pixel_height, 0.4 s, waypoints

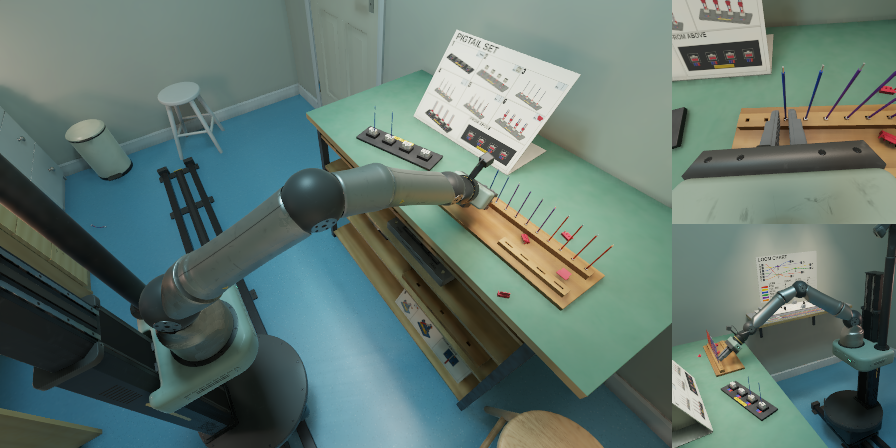R 363 642 622, 68 55 48, 57 0 -82, 12. Base. Camera 697, -6 77 64, 100 8 0

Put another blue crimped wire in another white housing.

R486189055
